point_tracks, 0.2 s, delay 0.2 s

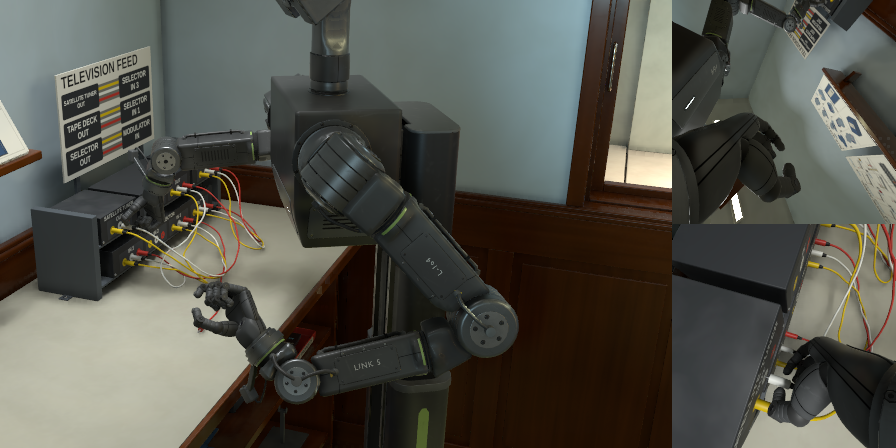R -473 13 2027, -66 73 -17, 27 44 86, 11, tips 14 23 90, 14 56 92, 6 37 61, -8 34 53, -18 33 48. L -218 117 1357, -87 -33 -36, 1 73 -69, 11, tips 14 -23 91, 14 -56 92, 6 -37 63, -8 -34 56, -18 -33 50. Base. Camera 892, 3 -93 -36
0: (163.4, 190.7, 2.047)
1: (123.5, 225.9, 2.014)
2: (129.8, 231.8, 2.040)
3: (0.014, 0.023, 0.090)
4: (0.014, 0.056, 0.092)
5: (0.006, 0.037, 0.061)
6: (-0.008, 0.034, 0.053)
7: (-0.018, 0.033, 0.048)
10: (263.0, 322.5, 1.400)
11: (190.6, 307.7, 1.347)
12: (192.7, 291.9, 1.368)
13: (0.014, -0.023, 0.091)
14: (0.014, -0.056, 0.092)
15: (0.006, -0.037, 0.063)
16: (-0.008, -0.034, 0.056)
17: (-0.018, -0.033, 0.050)
base: (0.000, 0.000, 0.000)

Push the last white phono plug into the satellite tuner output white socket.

0: (172.1, 194.5, 2.042)
1: (129.4, 226.7, 2.008)
2: (134.8, 232.6, 2.035)
5: (0.006, 0.037, 0.062)
6: (-0.008, 0.034, 0.055)
7: (-0.018, 0.033, 0.050)
10: (263.2, 322.7, 1.400)
11: (190.9, 307.8, 1.347)
12: (193.0, 292.0, 1.368)
13: (0.014, -0.022, 0.091)
14: (0.014, -0.055, 0.092)
16: (-0.009, -0.034, 0.055)
17: (-0.017, -0.033, 0.050)
